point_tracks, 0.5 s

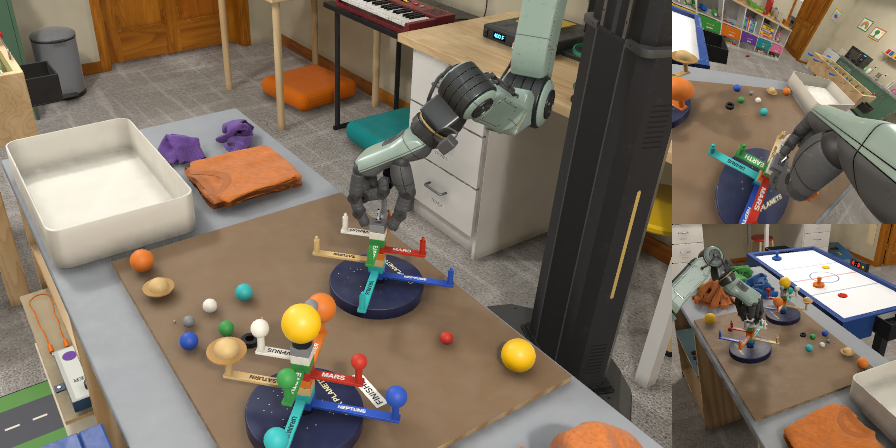R 72 -9 1189, -3 90 44, -96 -15 24, 17, tips 20 31 148, 20 80 150, 8 53 77, -13 52 68. Base. Camera 1543, 0 -85 -53
0: (381.4, 151.3, 1.137)
1: (388.0, 219.5, 1.185)
2: (366.9, 216.4, 1.193)
3: (0.020, 0.031, 0.148)
4: (0.020, 0.080, 0.150)
5: (0.008, 0.053, 0.077)
6: (-0.013, 0.052, 0.068)
base: (0.000, 0.000, 0.000)

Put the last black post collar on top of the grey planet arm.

0: (381.6, 142.3, 1.130)
1: (389.5, 211.3, 1.178)
2: (365.7, 207.9, 1.187)
3: (0.020, 0.027, 0.149)
4: (0.020, 0.084, 0.150)
5: (0.007, 0.052, 0.088)
6: (-0.013, 0.048, 0.080)
